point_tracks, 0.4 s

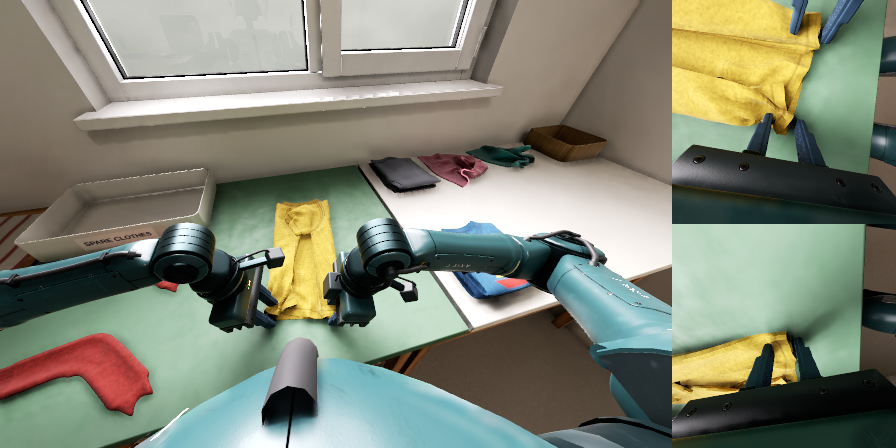R -4 168 436, -31 66 68, 8 73 -67, 29. L -129 171 434, 30 64 71, 8 72 -69, 32. Base. Head -8 43. Camera 436, 0 -73 -68
0: (356.4, 279.2, 0.354)
1: (332.1, 297.2, 0.452)
2: (334.0, 322.4, 0.419)
10: (229.2, 283.2, 0.349)
11: (266.7, 324.8, 0.417)
12: (269.9, 298.4, 0.452)
base: (0.000, 0.000, 0.000)
head: (-0.140, 0.749)

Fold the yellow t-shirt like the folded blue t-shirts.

0: (356.1, 278.2, 0.357)
1: (332.3, 299.6, 0.451)
2: (333.6, 317.0, 0.428)
10: (230.5, 281.3, 0.355)
11: (267.9, 318.4, 0.427)
12: (270.2, 299.9, 0.452)
